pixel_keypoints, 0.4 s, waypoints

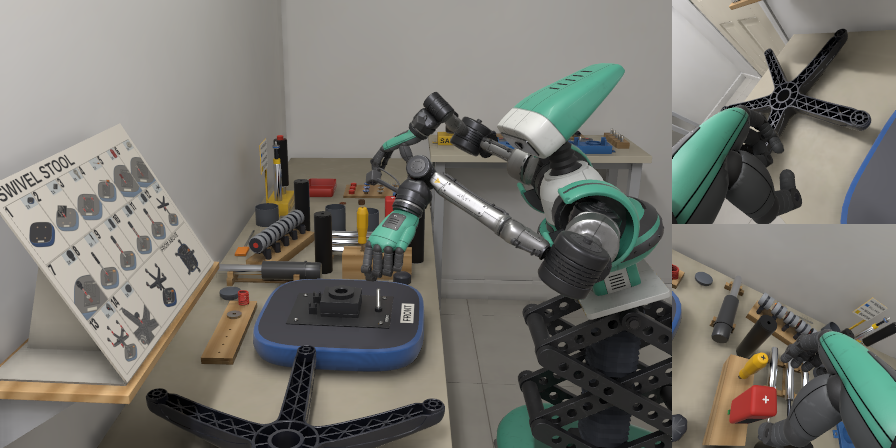R 151 -122 1889, -4 95 31, -92 -15 37, 75, tips 14 2 124, 21 91 125, 4 93 125, -12 95 122, -28 93 108. L 85 107 1374, -5 94 34, 59 -25 77, 11, tips 18 -29 106, 17 -65 108, 7 -43 74, -10 -40 66, -21 -39 59. Base. Camera 777, -2 -95 -32

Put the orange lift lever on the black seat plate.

R558364500575435499537427501t501491501i502510501m501506501r500467488l502481501 L547494500546578498539584502t500499501i500500500m499500499r500500500l500500500 B500500500
